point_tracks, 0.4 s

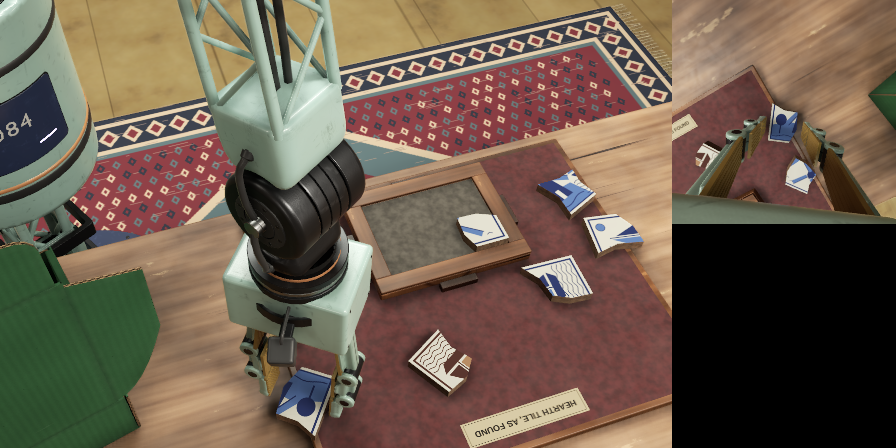R -37 181 930, -1 62 79, -95 -26 19, 71. Camera 900, 0 -61 -79
0: (300.3, 328.5, 0.836)
1: (340.7, 395.4, 0.922)
2: (265.0, 371.7, 0.939)

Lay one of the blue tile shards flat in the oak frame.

0: (299.2, 333.5, 0.842)
1: (340.3, 399.4, 0.928)
2: (265.2, 376.1, 0.946)
